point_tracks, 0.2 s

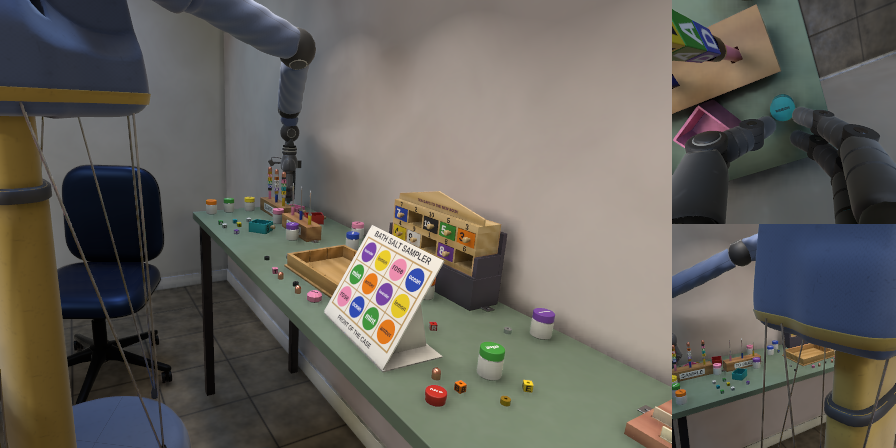R -197 -112 1922, -4 97 26, -9 -26 96, 18, tips 0 -21 177, 15 19 178, -15 19 178. Base. Camera 442, 4 -97 -26
0: (288.1, 167.4, 1.891)
1: (287.5, 197.1, 1.904)
2: (287.6, 195.2, 1.940)
3: (0.000, -0.021, 0.177)
4: (0.015, 0.019, 0.178)
5: (-0.015, 0.019, 0.178)
base: (0.000, 0.000, 0.000)

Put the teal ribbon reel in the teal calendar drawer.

0: (287.1, 168.1, 1.891)
1: (286.6, 197.8, 1.904)
2: (286.7, 195.9, 1.940)
3: (0.000, -0.021, 0.176)
